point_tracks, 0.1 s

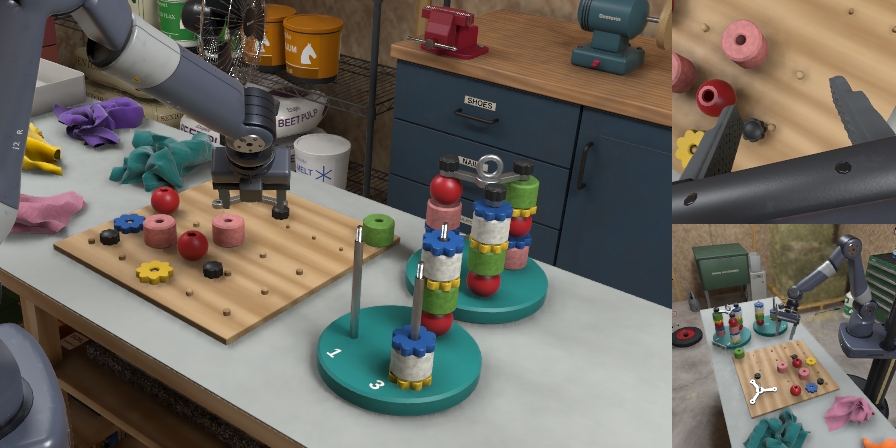R -127 -37 1326, -6 44 89, 100 0 6, 71. Base. Camera 719, 4 -89 -45
0: (250.1, 159.2, 1.219)
1: (222.4, 198.8, 1.324)
2: (281.9, 199.2, 1.329)
base: (0.000, 0.000, 0.000)

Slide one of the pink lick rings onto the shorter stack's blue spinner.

0: (236.0, 167.0, 1.265)
1: (209.2, 204.3, 1.369)
2: (266.8, 204.3, 1.377)
